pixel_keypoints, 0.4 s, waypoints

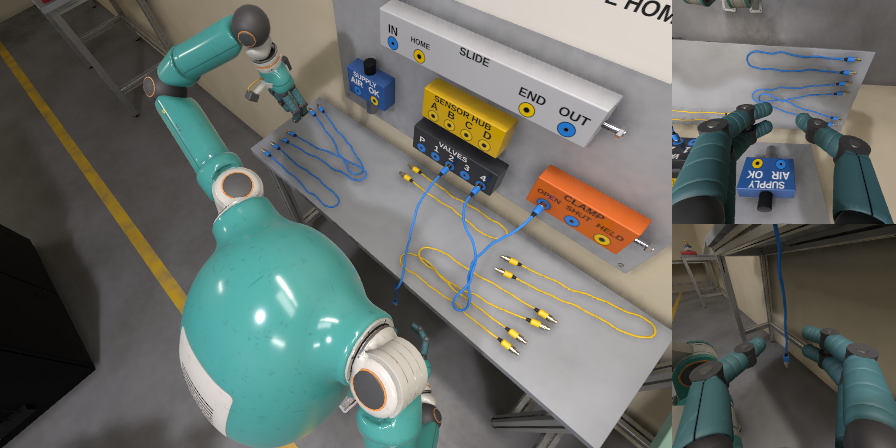R 205 317 1067, -12 -78 62, 98 -19 -5, 40, tips 0 -29 146, 12 28 146, -12 28 146. L -108 -281 889, 22 40 89, -68 -59 44, 25, tips 0 22 145, 12 -21 146, -12 -20 147. Base. Camera 1675, -13 -49 -86

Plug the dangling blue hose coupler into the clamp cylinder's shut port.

R572703579553650577573645576t500500500i500500500m500500500 L437274501449323503462337499t500500500i500500501m500500500 B500500500
